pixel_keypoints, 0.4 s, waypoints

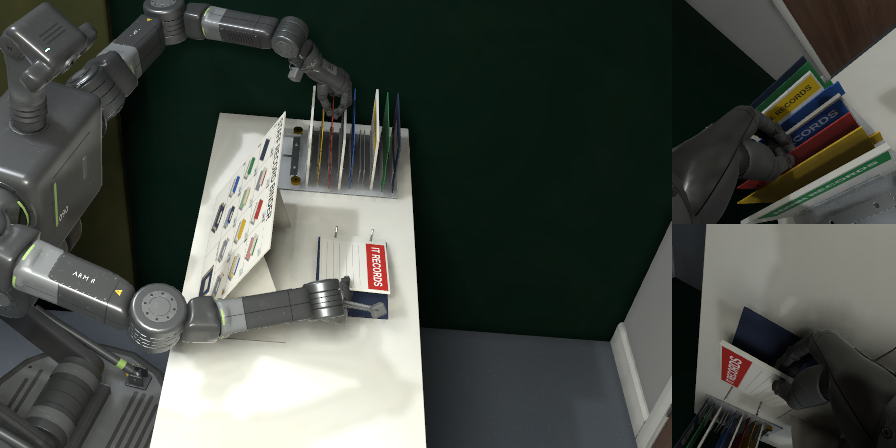R 19 125 1819, 19 -53 83, -10 83 55, 1, tips 16 39 124, 24 54 125, 6 55 125, -10 43 56, -22 42 51. L -8 -268 2095, -5 68 73, -100 -5 -2, 0, tips 15 -42 124, 24 -54 125, 6 -54 125, -10 -40 64, -21 -39 58. Base. Camera 1383, 9 -73 -68

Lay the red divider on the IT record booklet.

R497632498508588505507596502t504521491i497488495m500495498r500500500l500500500 L499247486493309487501310487t503482492i499509497m499510495r500500496l501500497 B500500500
